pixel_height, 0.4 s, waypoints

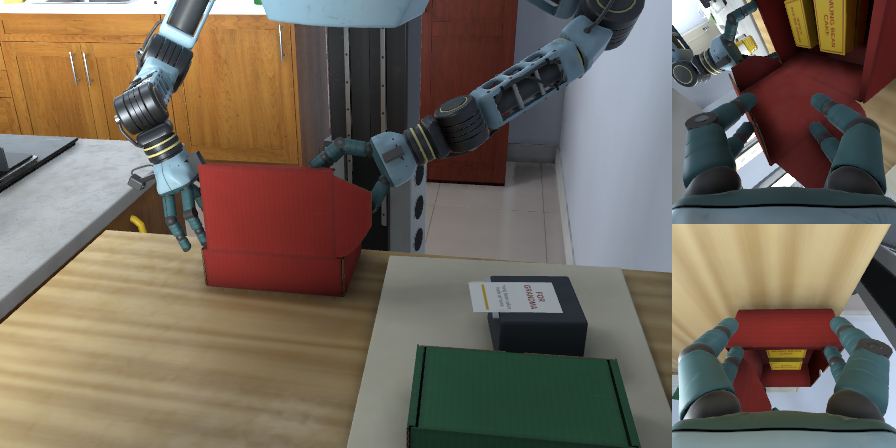R -239 540 1116, 38 92 -8, 21 0 98, 95, tips 18 -56 131, 19 56 131, -19 56 131, -19 -57 131. L -21 447 1042, -91 41 -10, 41 79 -46, 56, tips 19 36 131, 19 -36 131, -19 -43 131, -19 39 131. Base. Camera 616, -2 44 90, 100 3 0

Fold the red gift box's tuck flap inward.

R206229067501500502501t500500500i500500500m500497502r500504500 L332191162503499499499t500500500i500500500m500515499r500498500 B500500500
